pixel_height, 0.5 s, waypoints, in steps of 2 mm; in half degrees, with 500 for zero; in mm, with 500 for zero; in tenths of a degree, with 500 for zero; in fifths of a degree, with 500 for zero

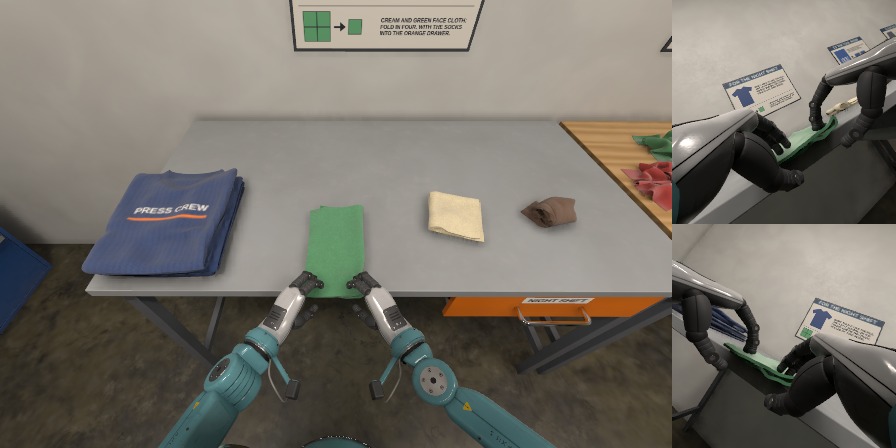R 42 573 293, -46 66 59, -17 -72 67, 36, tips 15 21 125, 21 73 125, 4 72 125. L -45 573 293, 47 66 59, -17 72 -67, 37, tips 15 -21 125, 21 -73 125, 4 -73 125. Base. Head 0 49. Camera 1398, 0 75 66, 100 0 0

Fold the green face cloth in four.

R354294410500500500501t500499500i500500500m500500499 L316294410500500500499t500500500i500500500m500500501 B500500500
